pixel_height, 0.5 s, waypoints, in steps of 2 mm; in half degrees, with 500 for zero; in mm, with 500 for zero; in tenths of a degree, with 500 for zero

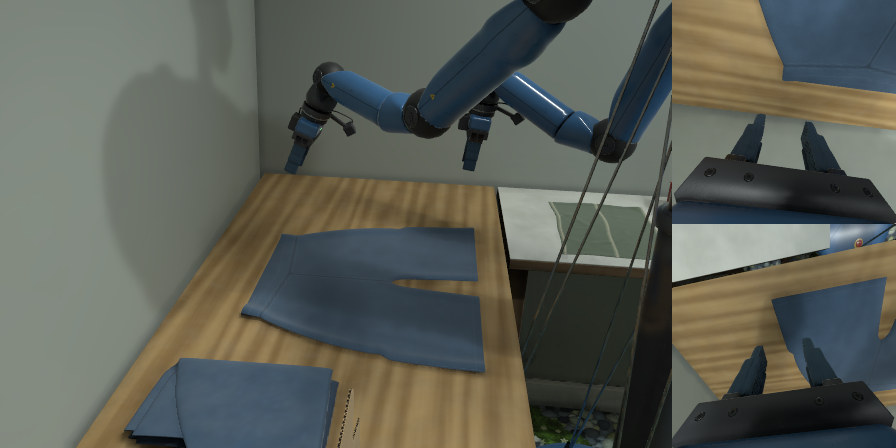R 332 573 1679, -14 99 2, -14 0 -99, 50. L -92 565 1628, -37 93 8, -21 0 -98, 50. Base. Camera 1546, 0 40 91, 100 -1 0

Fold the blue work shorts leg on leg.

R465213415500500500500 L291218418 B500500500
